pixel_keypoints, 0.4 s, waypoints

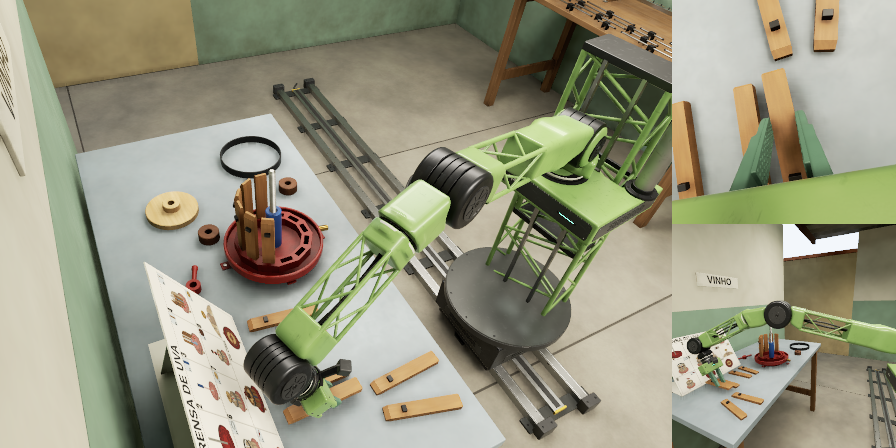R -7 356 1053, 38 46 80, 47 66 -59, 29. Base. Camera 1819, 7 -71 -70

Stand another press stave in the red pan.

R474673507482685508484710519 B500500500
